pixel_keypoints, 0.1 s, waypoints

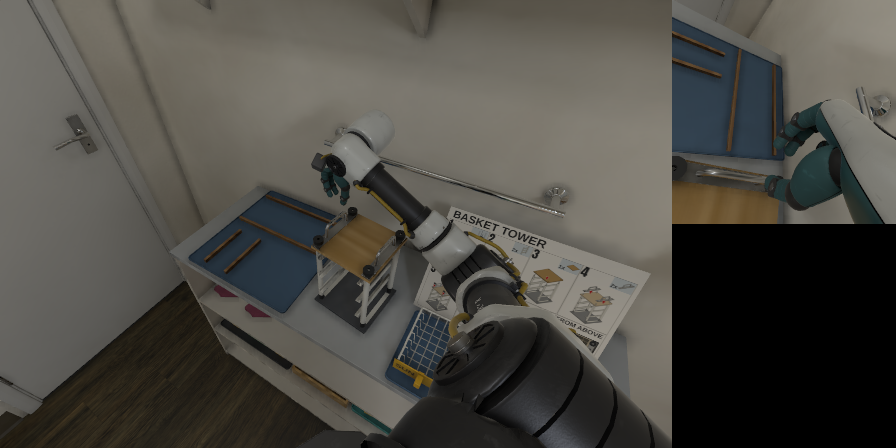R 4 -69 756, 7 73 68, -56 -54 63, 29, tips 15 25 125, 23 69 126, 6 69 125, -10 40 66, -22 39 60. Base. Head -43 43. Camera 786, 0 -73 -68

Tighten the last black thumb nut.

R488396480502469482484455481t499500499i500500500m500501500l500500500 B500500500 E501499
